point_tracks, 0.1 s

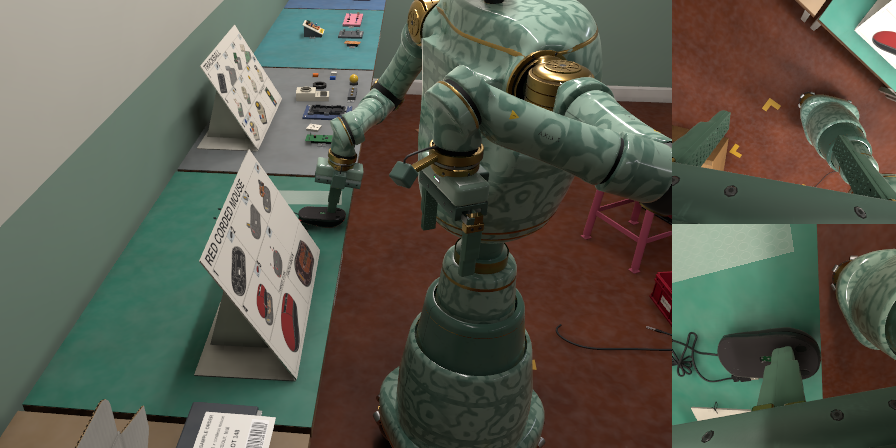R -10 -43 1665, -18 83 52, 98 15 9, 0. L 156 27 940, 0 85 53, -31 -51 80, 110. Base. Camera 903, -1 -85 -53
0: (339.8, 163.4, 1.602)
1: (327.1, 205.2, 1.664)
2: (335.0, 206.4, 1.666)
10: (453.5, 166.0, 0.876)
11: (426.4, 218.8, 0.993)
12: (467.5, 268.0, 0.888)
base: (0.000, 0.000, 0.000)

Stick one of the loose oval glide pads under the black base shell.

0: (339.9, 163.4, 1.602)
1: (327.3, 205.1, 1.664)
2: (335.2, 206.4, 1.666)
10: (453.5, 166.0, 0.876)
11: (426.4, 218.8, 0.993)
12: (467.5, 267.9, 0.888)
